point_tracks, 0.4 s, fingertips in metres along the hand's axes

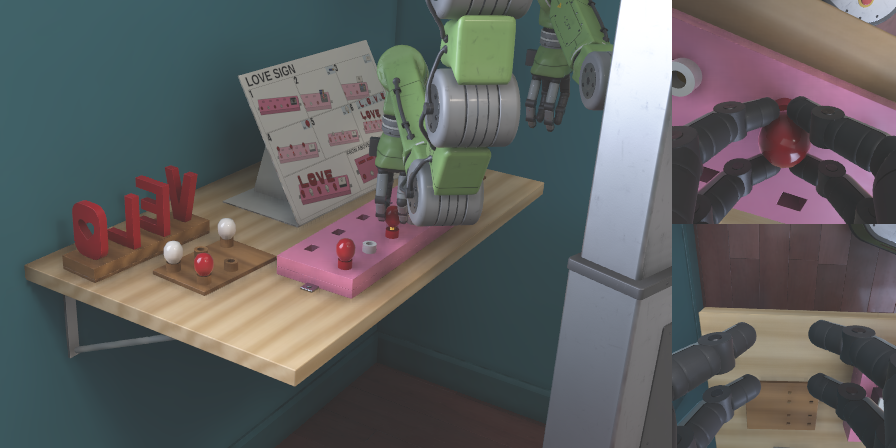R 416 -207 1918, -4 92 40, -49 33 -81, 30, tips 18 -23 146, 18 23 147, -18 23 146, -18 -23 147. L 101 -19 1696, -4 92 40, -20 38 -90, 4, tips 19 9 145, 18 -11 145, -18 -9 145, -18 11 146. Base. Camera 732, 4 -92 -40
0: (552.2, 59.3, 1.870)
1: (548.4, 115.7, 1.939)
2: (540.4, 121.9, 1.898)
3 thumb: (0.018, -0.023, 0.146)
4 index: (0.018, 0.023, 0.147)
5 middle: (-0.018, 0.023, 0.146)
6 ring: (-0.018, -0.023, 0.147)
10: (397.0, 147.3, 1.648)
11: (391.4, 214.6, 1.686)
12: (393.4, 209.5, 1.707)
13 thumb: (0.019, 0.009, 0.145)
14 index: (0.018, -0.011, 0.145)
15 middle: (-0.018, -0.009, 0.145)
16 ring: (-0.018, 0.011, 0.146)
base: (0.000, 0.000, 0.000)

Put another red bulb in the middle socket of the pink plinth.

0: (552.0, 59.3, 1.871)
1: (548.2, 115.7, 1.939)
2: (540.3, 121.8, 1.899)
4 index: (0.018, 0.022, 0.147)
6 ring: (-0.018, -0.024, 0.146)
10: (396.6, 149.5, 1.649)
11: (387.1, 214.9, 1.693)
12: (397.3, 213.5, 1.701)
13 thumb: (0.019, 0.004, 0.143)
14 index: (0.018, -0.003, 0.143)
15 middle: (-0.018, -0.001, 0.142)
16 ring: (-0.018, 0.002, 0.142)
